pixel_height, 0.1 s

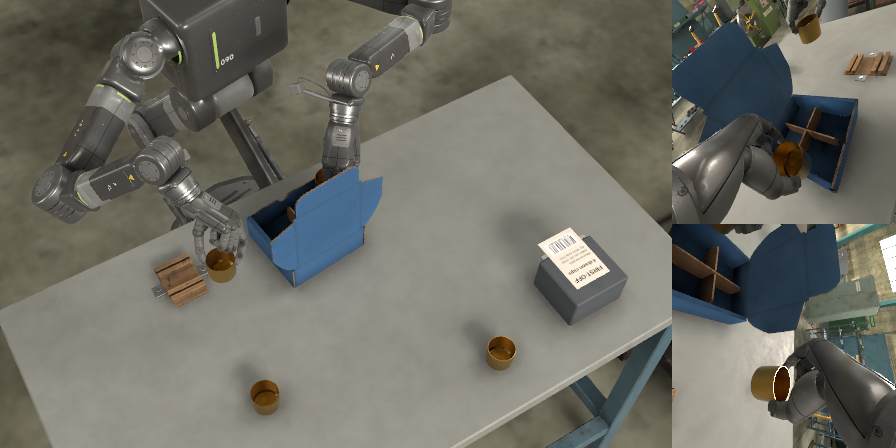R -235 1441 956, -4 86 -52, 100 0 -6, 33, tips 14 13 124, 15 76 125, 6 45 63, -10 43 56, -22 42 51. L -33 1501 1194, -11 99 1, 6 -1 100, 33, tips 15 -13 124, 15 -77 125, 7 -45 63, -10 -42 56, -22 -42 51. Base. Camera 1634, -1 81 58, 100 1 0

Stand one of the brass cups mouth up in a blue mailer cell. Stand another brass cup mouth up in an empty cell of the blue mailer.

R220256194500500500485t500515498i502484497m500499500r500500500l501499501 L311184124499501501485t501484498i501515497m500500500r500500500l501500501 B500500500
